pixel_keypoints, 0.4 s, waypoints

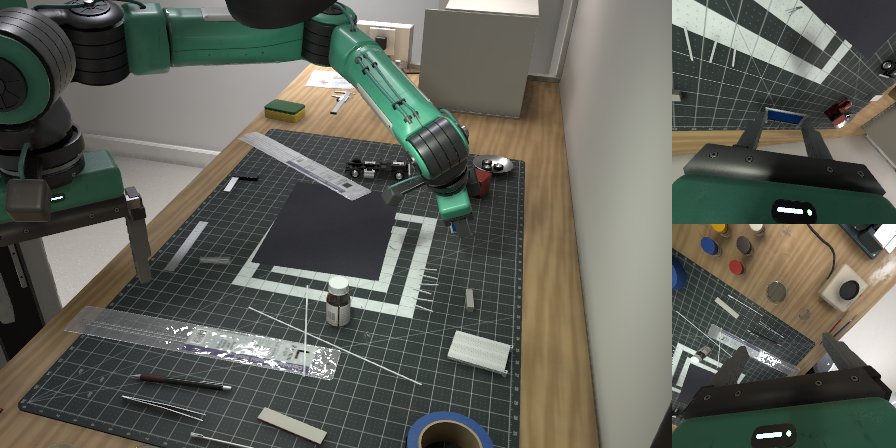R -241 58 555, -2 84 54, -87 25 -42, 110. L 216 -14 1042, 33 46 82, -10 -85 52, 55. Camera 1388, 1 -84 -54

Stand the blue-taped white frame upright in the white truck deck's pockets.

R210420500311562500165624500 L614437459636472451623522465
